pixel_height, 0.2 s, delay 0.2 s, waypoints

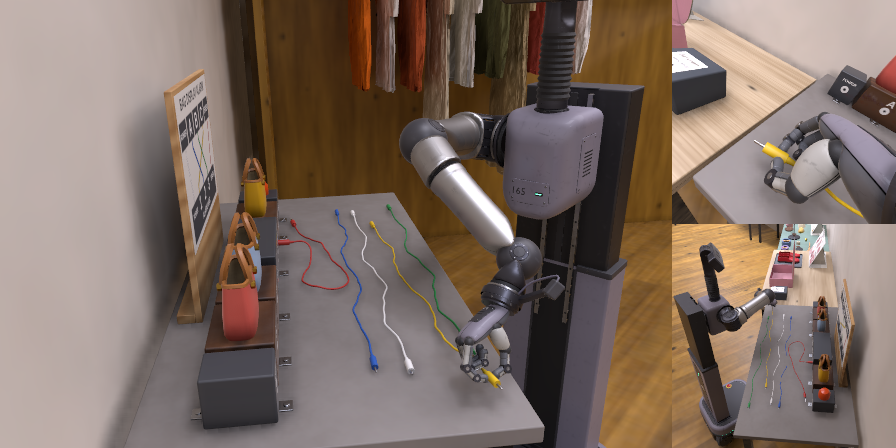R 210 526 712, 12 88 -47, -97 0 -26, 2, tips 15 27 90, 16 47 92, 6 36 57, -8 35 50. Base. Camera 562, -1 35 94, 100 4 0

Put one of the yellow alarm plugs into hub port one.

R488381037500500500498t500503499i500497498m500500501r500499500 B500500500
